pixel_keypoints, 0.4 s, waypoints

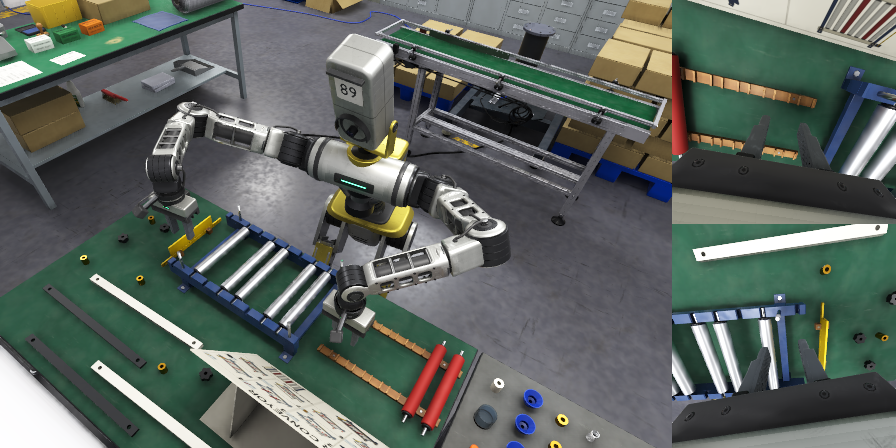R -404 20 1093, -5 70 71, -91 -33 26, 39. L 23 267 997, -5 70 71, -83 -42 35, 39. Base. Camera 997, 5 -70 -71

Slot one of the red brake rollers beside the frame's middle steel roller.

R336460501356515501338504501 L568678453548705457571726455 B500500500
